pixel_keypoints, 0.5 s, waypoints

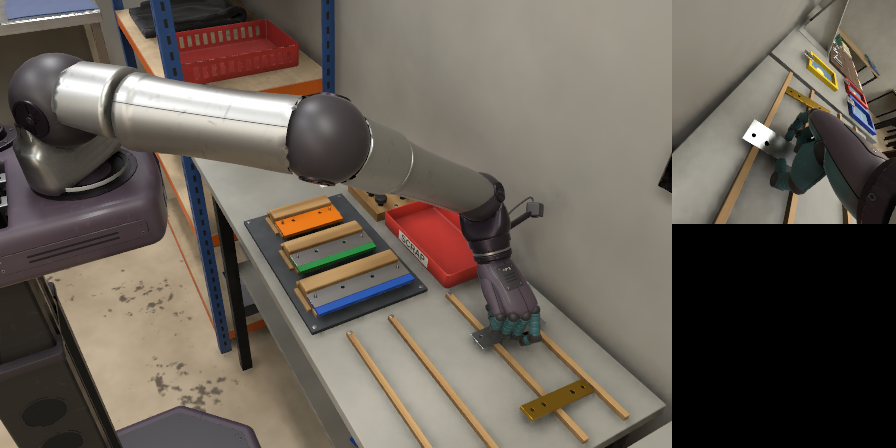R 285 179 912, 0 79 61, 42 55 -72, 17, tips 17 24 106, 18 68 107, 7 43 66, -10 40 59, -21 40 54. Base. Camera 1552, 0 -79 -61

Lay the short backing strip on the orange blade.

R675538481654612481667631484t500501499i501496499m500501499r499502498l500501499 B500500500
